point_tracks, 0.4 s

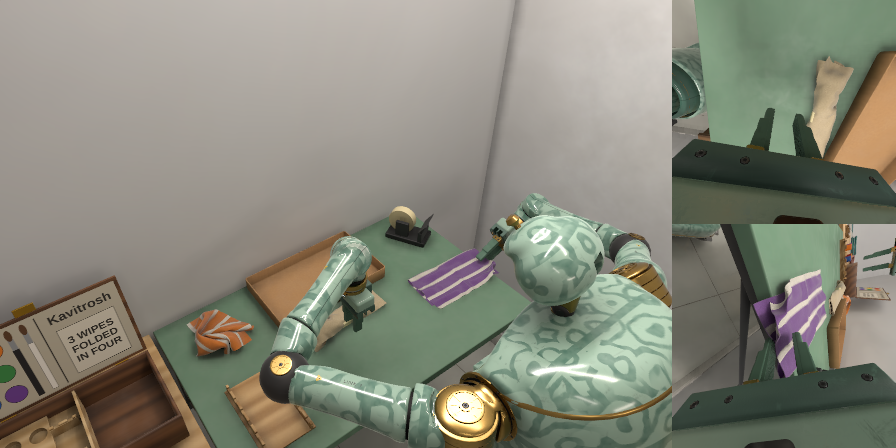R 424 101 1551, -72 69 -2, -44 -49 -75, 24. L 40 228 1256, 4 77 64, -55 -52 66, 27. Base. Camera 1087, -4 -77 -64
0: (511.2, 229.2, 1.554)
1: (483.4, 261.3, 1.568)
2: (479.8, 254.6, 1.534)
10: (350.7, 284.7, 1.180)
11: (346.2, 313.9, 1.272)
12: (357.7, 326.6, 1.241)
base: (0.000, 0.000, 0.000)

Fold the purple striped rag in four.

0: (512.2, 227.7, 1.552)
1: (484.1, 259.1, 1.563)
2: (481.1, 253.7, 1.536)
10: (350.6, 284.7, 1.180)
11: (346.2, 313.9, 1.272)
12: (357.7, 326.7, 1.241)
